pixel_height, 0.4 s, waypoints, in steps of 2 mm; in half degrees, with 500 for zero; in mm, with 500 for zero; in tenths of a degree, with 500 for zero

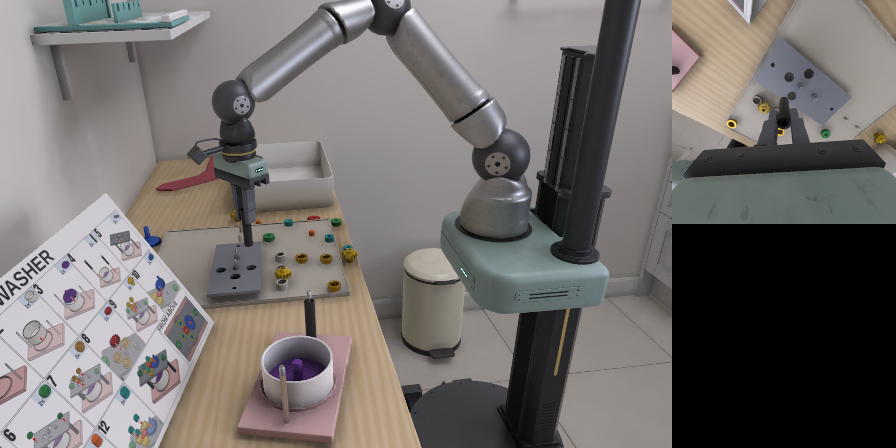R -191 413 936, 0 100 0, -74 0 67, 17. Base. Camera 1372, -1 42 91, 100 3 0

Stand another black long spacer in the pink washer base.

R253238487500496499483 B500500500
